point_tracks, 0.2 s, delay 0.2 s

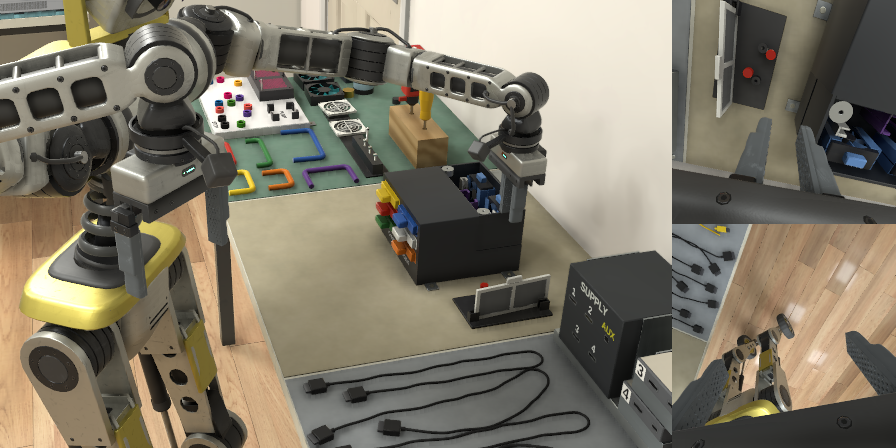R -161 34 967, -1 86 51, -57 41 -71, 110. L 295 -23 1595, -1 86 51, -31 -49 82, 24. Base. Camera 931, 1 -86 -50
0: (167.8, 150.3, 0.906)
1: (219.4, 229.7, 1.013)
2: (131.5, 285.4, 0.920)
10: (517.6, 145.0, 1.534)
11: (504.1, 203.0, 1.613)
12: (516.2, 215.6, 1.577)
base: (0.000, 0.000, 0.000)

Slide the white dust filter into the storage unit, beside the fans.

0: (167.9, 150.4, 0.906)
1: (219.4, 229.7, 1.013)
2: (131.6, 285.6, 0.920)
10: (524.9, 183.4, 1.475)
11: (510.3, 242.5, 1.553)
12: (523.0, 255.3, 1.519)
